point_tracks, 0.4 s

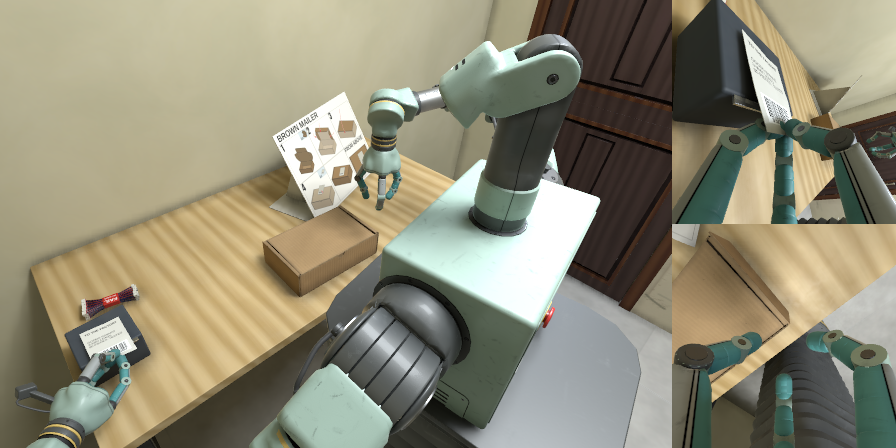R 109 -67 1036, -1 78 62, 86 32 -39, 50, tips 0 -33 147, 29 17 147, -28 16 146. L -427 262 771, 1 -44 90, 1 -90 -44, 0, tips 0 9 147, 6 -3 147, -6 -3 147. Base. Camera 773, 1 -79 -62
0: (381.0, 155.9, 0.961)
1: (365.1, 193.1, 1.049)
2: (389.3, 201.1, 1.022)
3: (0.000, -0.033, 0.147)
4: (0.029, 0.017, 0.147)
5: (-0.028, 0.016, 0.146)
10: (77.1, 412.8, 0.663)
11: (112.7, 355.1, 0.766)
12: (115.1, 362.8, 0.775)
13: (0.000, 0.009, 0.147)
14: (0.006, -0.003, 0.147)
15: (-0.006, -0.003, 0.147)
base: (0.000, 0.000, 0.000)

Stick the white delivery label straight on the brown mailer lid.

0: (340.1, 152.1, 0.988)
1: (328.7, 185.7, 1.084)
2: (347.1, 197.2, 1.048)
4: (0.028, 0.016, 0.146)
10: (82.8, 397.2, 0.626)
11: (118.6, 335.5, 0.725)
12: (121.5, 343.4, 0.735)
13: (0.000, 0.002, 0.144)
14: (-0.003, 0.002, 0.142)
15: (0.002, 0.002, 0.142)
base: (0.000, 0.000, 0.001)
